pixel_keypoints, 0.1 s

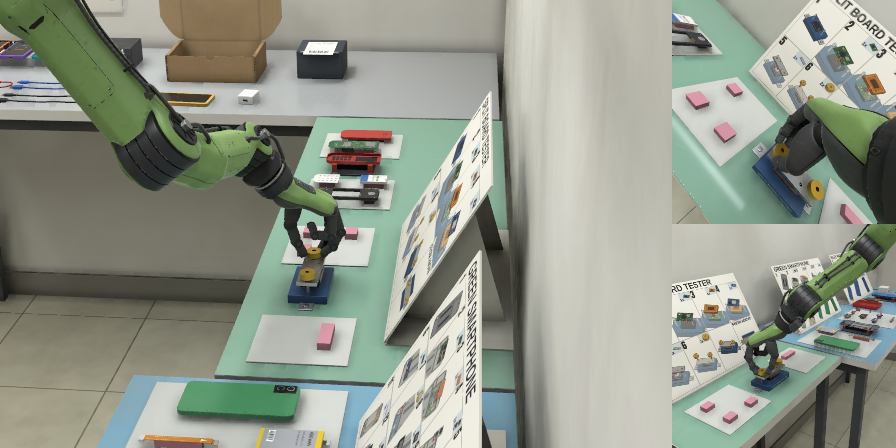R -36 40 1859, 5 90 43, 98 -13 18, 19, tips 15 27 124, 24 60 125, 6 62 125, -10 40 65. Base. Camera 869, -2 -91 -42

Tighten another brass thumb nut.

R477435500471535502485535498t502517495i498491497m499493497r500500498 B500500500
